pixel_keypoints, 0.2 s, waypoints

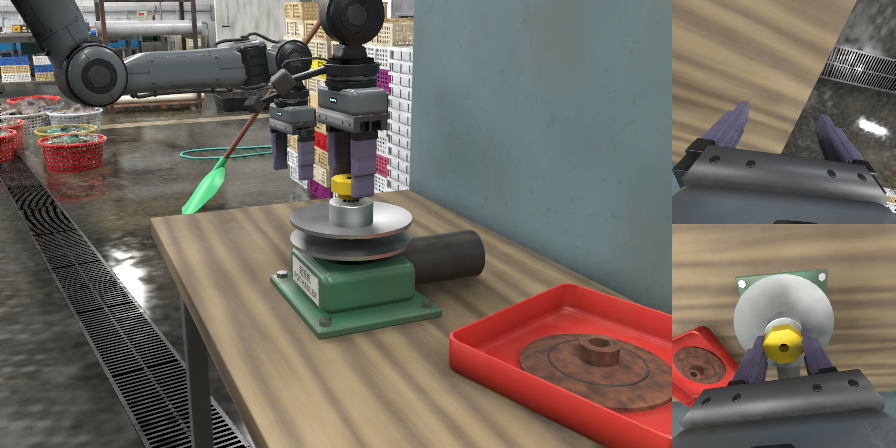R 20 -53 897, 1 95 30, -47 -26 84, 47. L -84 -108 1351, 0 95 30, -52 -25 81, 94. Camera 380, 0 -95 -30

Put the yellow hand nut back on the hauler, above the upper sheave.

R515297500531447494500428507 L455323500
